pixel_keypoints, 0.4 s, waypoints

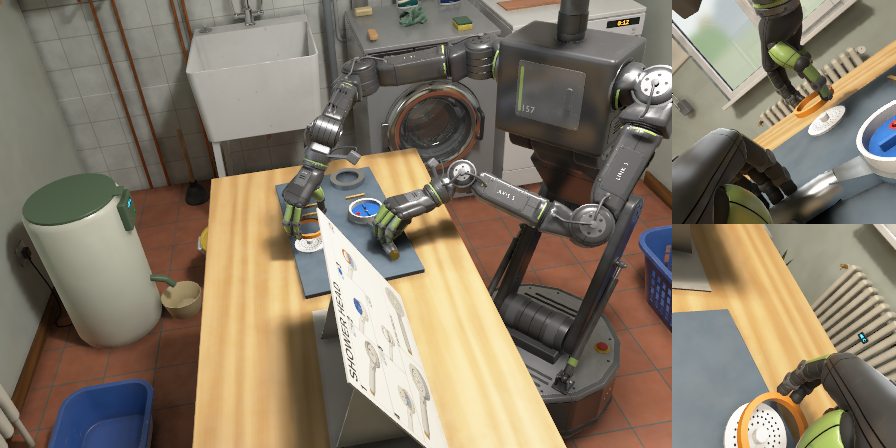R -63 2 1440, 10 81 58, -68 48 -55, 69, tips 15 5 124, 24 89 126, 7 89 125, -10 43 56, -22 42 51. L 117 25 1432, -38 82 42, 88 18 45, 19, tips 15 -29 124, 20 -62 125, 4 -63 125, -12 -62 122, -27 -58 110. Base. Camera 1766, -10 -81 -58

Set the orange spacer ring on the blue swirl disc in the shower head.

R495402518510456514489476521t500512500i499493500m500495500r500500500l501500500 L570452501553517498544514503t503474490i499518493m501511495r500502499l500500500
